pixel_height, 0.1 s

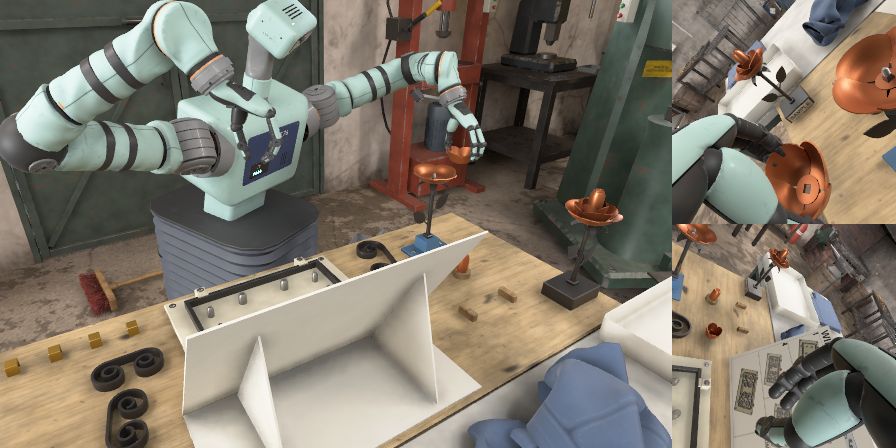R -122 244 697, 0 100 0, 99 0 -17, 18, tips 13 24 104, 18 54 106, 3 55 105. L 298 365 1060, 0 100 0, -62 0 79, 59, tips 13 -4 104, 18 -76 105, 3 -75 105. Base. Camera 576, 0 47 88, 100 -1 0

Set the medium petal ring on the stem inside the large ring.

R256152332500500500501t500500500m500499501 L460132261500475499485t500488500i500508501m500505500 B500500500
